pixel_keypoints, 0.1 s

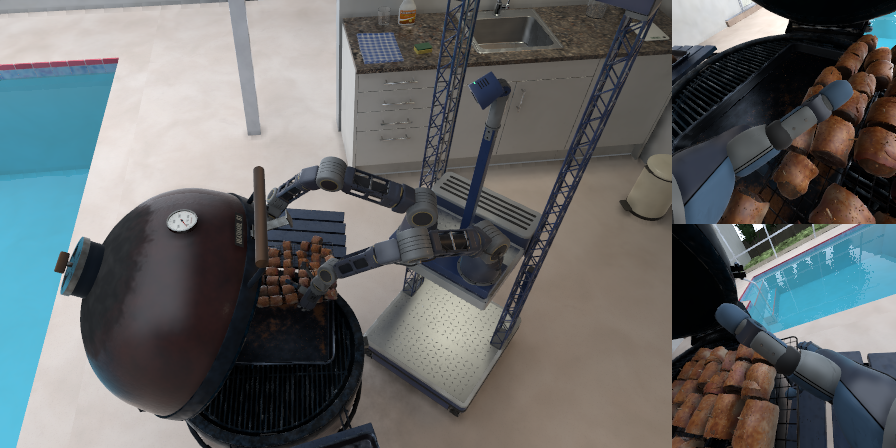R -316 95 2111, 7 94 -34, -90 21 38, 81, tips 101 10 46, 23 120 81, 5 92 105, -8 52 103. L -124 277 1974, -29 15 94, 39 -88 26, 26, tips 101 -10 46, 18 -55 106, 3 -43 98, -9 -34 91. Camera 2016, 0 -68 -74

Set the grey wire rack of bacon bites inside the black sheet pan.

R416503486428543485405550486t500499500i500500500m500499500r500494499 L470626482465619482461633484t501500500i500504499m501504500r501506493
